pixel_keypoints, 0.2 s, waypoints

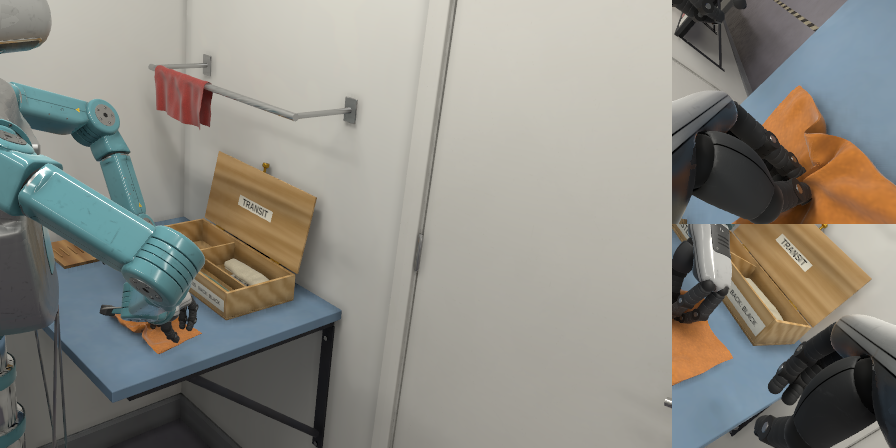R -326 223 1495, 2 77 64, 34 -61 71, 21, tips 15 28 124, 21 65 125, 4 65 125. L -428 233 1688, -9 93 36, -69 -31 65, 0, tips 17 -35 124, 22 -49 125, 5 -48 125. Base. Camera 1675, 9 -93 -36

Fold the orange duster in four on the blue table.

R334597500338670499350646502t500500500i500500500m500500500 L319578501316644501321649501t504462481i496526485m500512493 B500500500
